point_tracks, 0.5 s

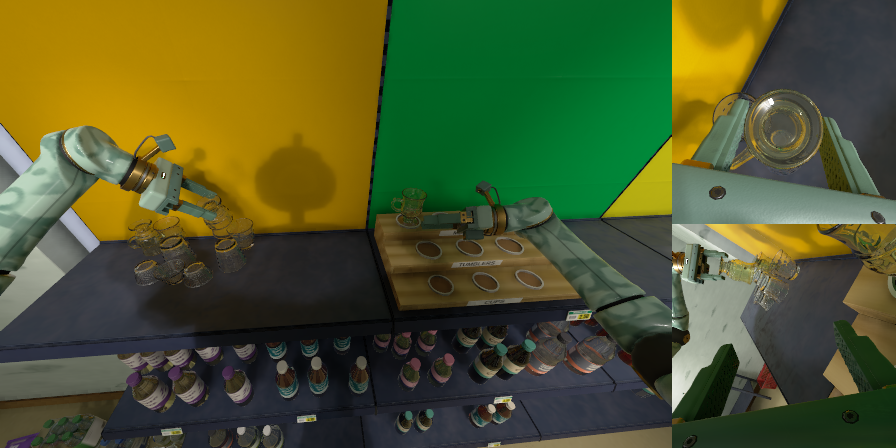R 225 -3 550, -95 5 30, 30 14 94, 79. L -297 -45 528, 57 35 75, 30 76 -58, 57. Base. Camera 499, 0 -80 -60
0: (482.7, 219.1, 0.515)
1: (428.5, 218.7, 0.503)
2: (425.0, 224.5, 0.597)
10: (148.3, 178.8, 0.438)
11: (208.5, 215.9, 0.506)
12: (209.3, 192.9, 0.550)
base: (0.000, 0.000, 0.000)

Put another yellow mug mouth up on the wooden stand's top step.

0: (473.6, 224.1, 0.501)
1: (419.1, 218.1, 0.479)
2: (415.9, 240.0, 0.572)
10: (161.6, 186.2, 0.409)
11: (221.6, 226.9, 0.469)
12: (230.0, 200.6, 0.502)
